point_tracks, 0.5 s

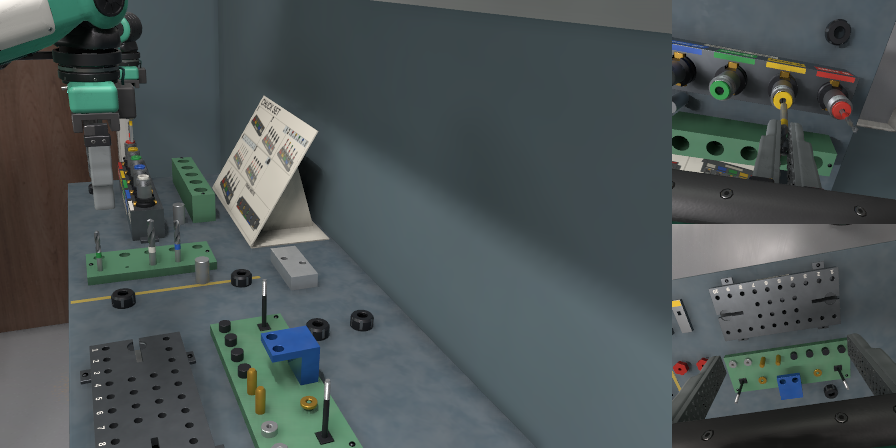R -279 -50 704, -5 92 38, -40 -36 84, 110. L -524 -280 1509, -5 92 38, -38 -37 85, 7. Base. Camera 568, 6 -92 -38
0: (89.2, 77.9, 0.659)
1: (103.6, 199.0, 0.650)
2: (96.2, 165.3, 0.759)
10: (125.1, 64.2, 1.464)
11: (128.4, 111.5, 1.520)
12: (129.3, 113.8, 1.498)
base: (0.000, 0.000, 0.000)

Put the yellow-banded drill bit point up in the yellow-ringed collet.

0: (89.3, 77.7, 0.659)
1: (103.8, 198.8, 0.650)
2: (96.4, 165.1, 0.759)
10: (125.5, 68.4, 1.468)
11: (129.0, 115.8, 1.521)
12: (129.7, 117.5, 1.504)
